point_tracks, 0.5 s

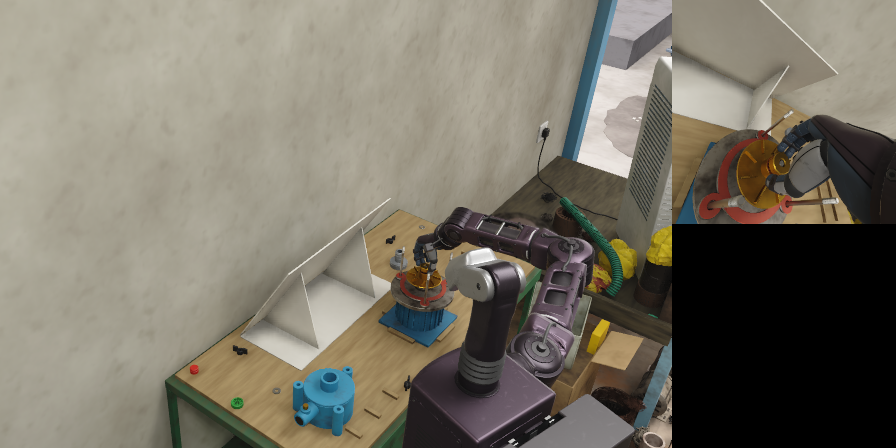R 219 104 1794, -4 84 54, -45 -50 74, 31, tips 12 18 104, 18 61 105, 3 61 105, -11 61 103, -24 62 91. Base. Camera 1238, 5 -84 -54
0: (429.2, 224.4, 1.729)
1: (429.6, 271.1, 1.775)
2: (418.6, 260.0, 1.812)
3: (0.012, 0.018, 0.104)
4: (0.018, 0.061, 0.105)
5: (0.003, 0.061, 0.105)
6: (-0.011, 0.061, 0.103)
7: (-0.024, 0.062, 0.091)
base: (0.000, 0.000, 0.000)

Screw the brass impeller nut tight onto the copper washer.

0: (430.1, 224.4, 1.728)
1: (435.1, 266.7, 1.790)
2: (414.6, 263.9, 1.796)
